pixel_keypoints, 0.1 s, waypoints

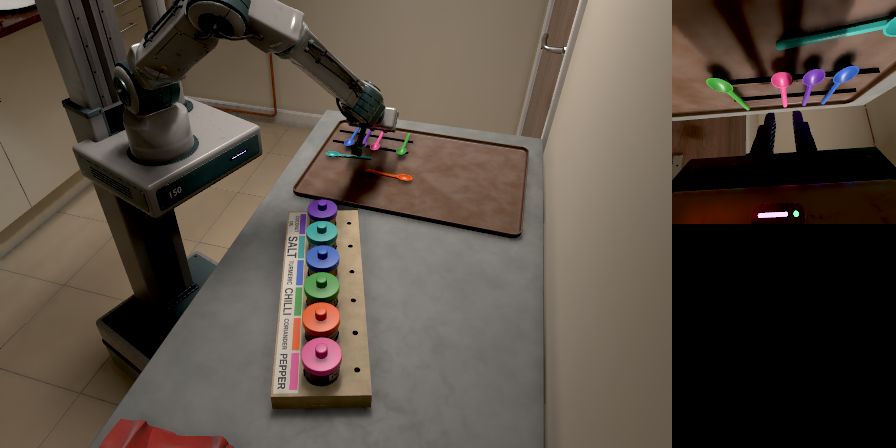R 107 -241 1271, 24 5 97, -95 -19 24, 21. Base. Camera 679, -1 -77 -63

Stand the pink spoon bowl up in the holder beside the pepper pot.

R531347509548366508532363508 B500500500
